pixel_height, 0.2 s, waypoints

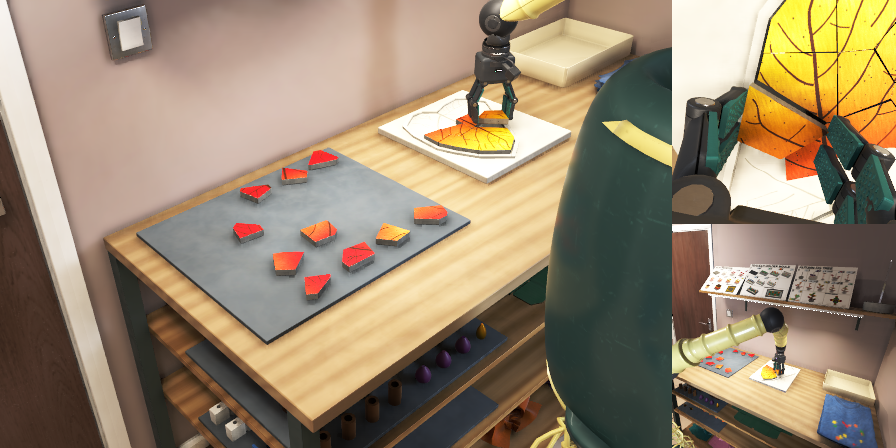R 349 792 1638, 1 100 0, -99 1 -14, 72. Base. Camera 855, -2 56 83, 100 3 0

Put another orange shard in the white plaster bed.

R489113058500500500491 B500500500
